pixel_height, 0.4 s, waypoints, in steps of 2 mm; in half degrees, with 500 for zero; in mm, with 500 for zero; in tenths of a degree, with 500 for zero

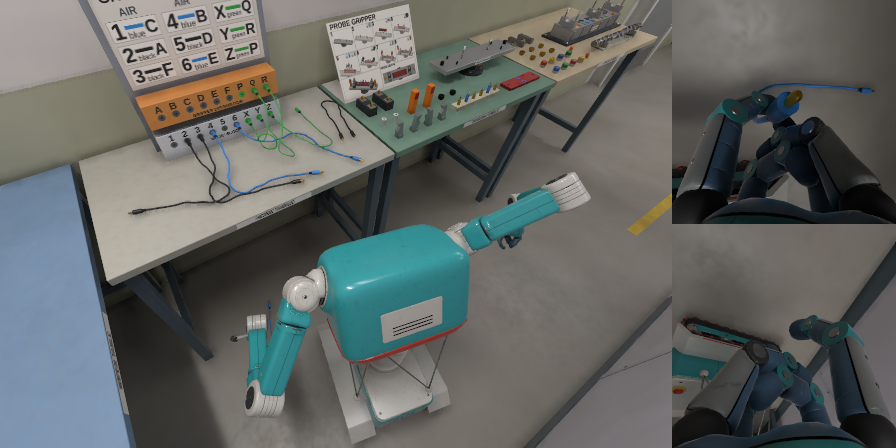R 723 1090 762, 10 96 -27, 13 -28 -95, 0, tips 0 18 95, 15 0 123, 0 -16 67, -15 0 123. L -309 1350 464, -18 98 9, -89 -20 42, 0, tips 0 -18 95, 16 0 124, 0 16 67, 3 0 114. Base. Camera 1597, 1 78 62, 100 -1 0

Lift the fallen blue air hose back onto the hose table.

R507245254t500505489i500500500m500500509r500500500 L258338126500502499500t500494490i488500494m500501509r504500497 B500500500
